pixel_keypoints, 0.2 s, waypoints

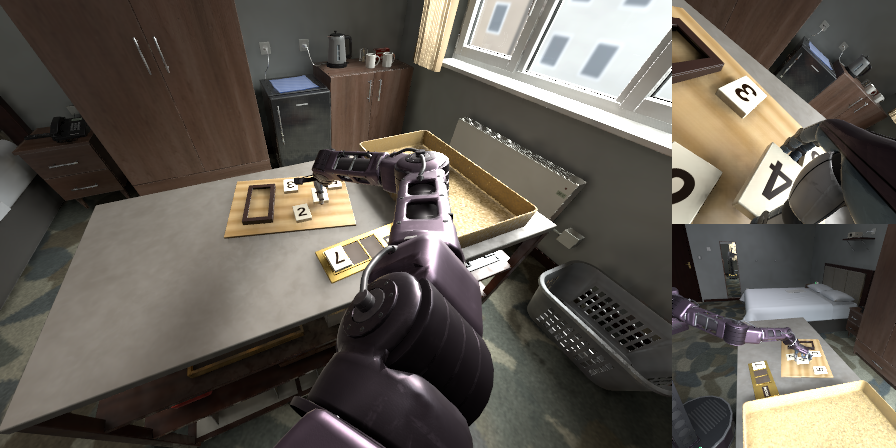R -53 -101 816, 0 66 75, -18 -74 65, 64, tips 13 2 105, 20 78 106, 6 78 105, -8 34 50, -18 33 45. Base. Head -61 46. Camera 1380, 0 -70 -72

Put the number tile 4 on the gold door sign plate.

R504425375507482411500456394t502531497i499484500m500484498r500501499l500501499 B500500500
